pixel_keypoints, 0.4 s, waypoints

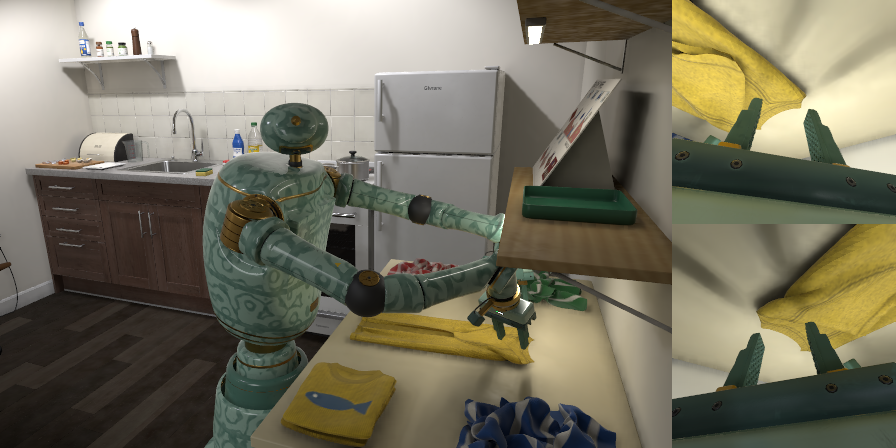R 408 264 1124, 32 79 51, -65 -21 73, 48. L 461 223 1261, 9 99 -12, 98 -7 17, 48. Base. Camera 1392, -2 -96 -27

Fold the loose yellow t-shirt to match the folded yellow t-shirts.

R673622496693683501664667498 L676567495694635490669639493 B500500500
